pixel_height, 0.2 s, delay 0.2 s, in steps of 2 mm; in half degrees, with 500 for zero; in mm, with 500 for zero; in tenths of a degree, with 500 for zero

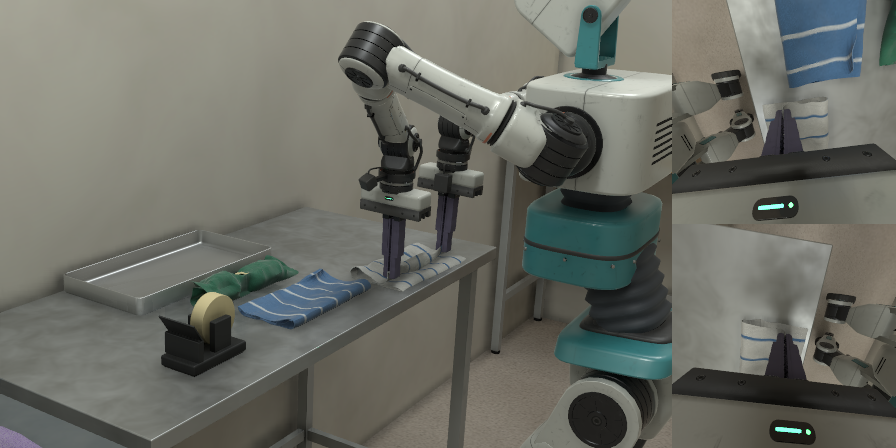R 247 595 1907, -4 100 -2, 83 2 -56, 3. L 128 596 1735, 0 100 4, -83 -2 56, 3. Base. Camera 1446, 1 28 96, 100 -3 0

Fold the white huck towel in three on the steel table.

R444245425498500498524 L392270425499500498524 B500500500
